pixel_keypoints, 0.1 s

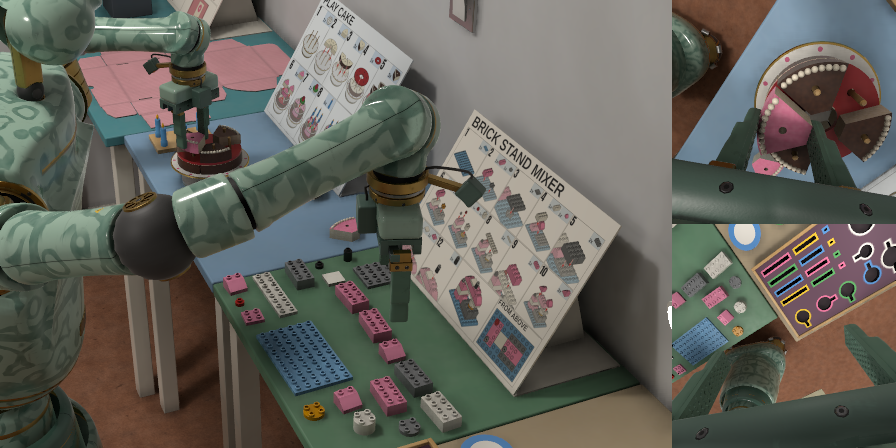R 68 69 1330, -1 86 51, 6 51 -86, 110. L -278 -168 2170, 0 86 51, 66 -38 65, 45. Base. Camera 1081, 1 -86 -51

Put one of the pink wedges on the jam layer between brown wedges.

R559454500 L353287501368365500346380502 B500500500
